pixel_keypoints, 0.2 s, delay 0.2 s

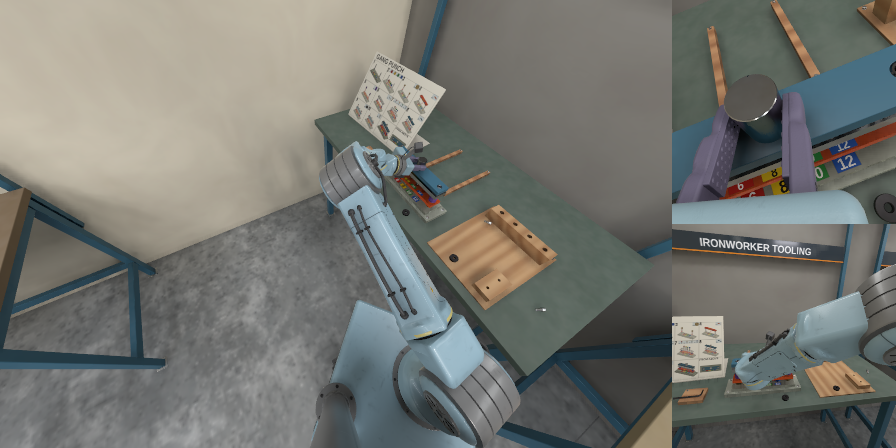R 302 -202 792, 93 -4 36, 24 81 -53, 31. Camera 700, 0 -54 -84

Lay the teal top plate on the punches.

R555411498580404502588422495
